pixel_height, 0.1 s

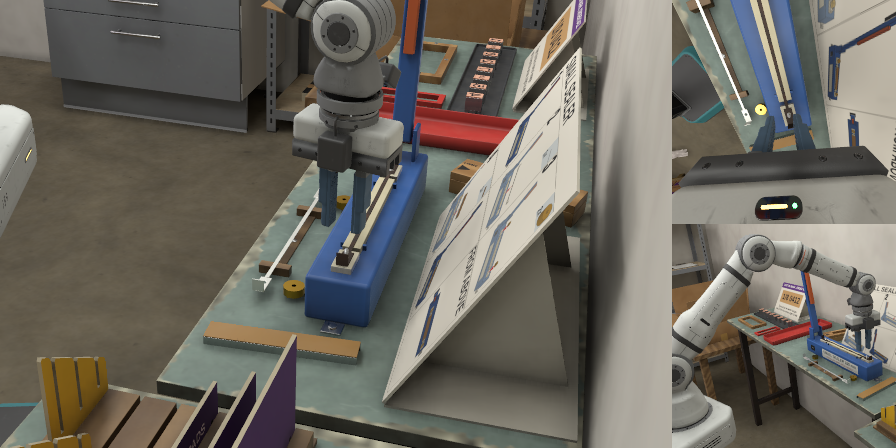R 27 478 904, 0 100 1, 91 1 -41, 26. Base. Camera 592, 2 47 88, 100 -4 0

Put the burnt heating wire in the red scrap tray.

R342241096499482500500 B500500500
